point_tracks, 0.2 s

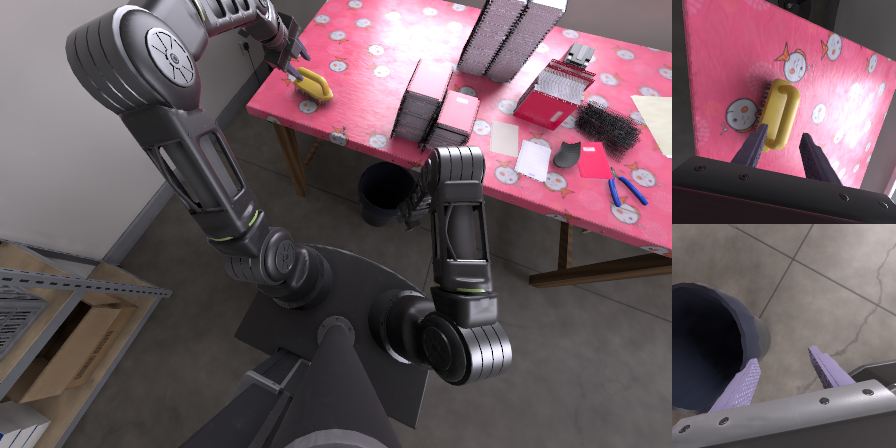R 311 -13 1020, 14 19 97, 36 90 -22, 72. L -105 -489 697, 29 -16 94, 42 -86 -28, 48. Camera 1356, 0 -36 -93
0: (408.0, 214.3, 0.903)
1: (398.9, 211.2, 1.030)
2: (407.7, 229.4, 1.010)
10: (281.1, 42.7, 0.583)
11: (305.4, 54.0, 0.687)
12: (297.2, 77.1, 0.706)

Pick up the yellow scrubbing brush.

0: (404.0, 208.1, 0.935)
1: (396.9, 205.1, 1.061)
2: (405.5, 222.7, 1.041)
10: (281.1, 42.8, 0.584)
11: (305.4, 54.1, 0.687)
12: (297.1, 77.2, 0.706)
